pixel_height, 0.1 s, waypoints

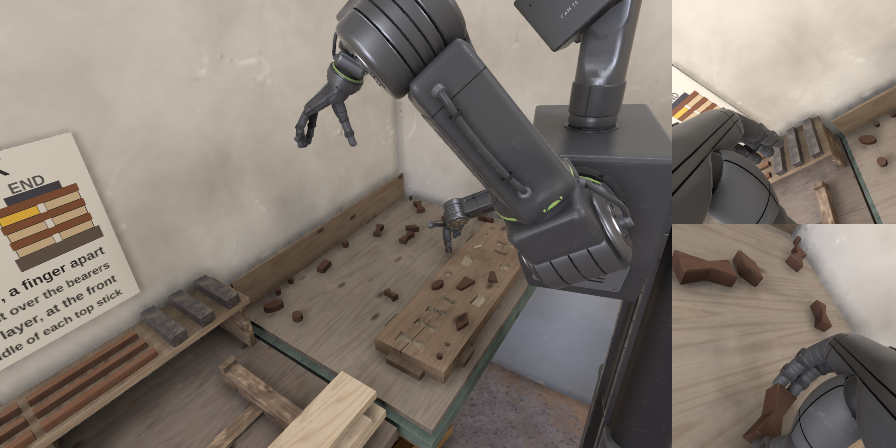R 304 773 1200, 0 100 0, 14 0 99, 39, tips 12 13 105, 20 65 105, 5 65 105, -8 34 53, -18 33 48. L -40 230 766, 0 100 0, 91 0 -42, 81, tips 13 10 103, 18 -89 104, 3 -90 105, -11 -90 102, -24 -88 86. Base. Camera 837, -5 47 88, 99 11 0

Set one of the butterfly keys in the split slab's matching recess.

R459236100500470500486t501516497i500491499m500492498r500500498l500500497 L328140608500500500500 B500500500
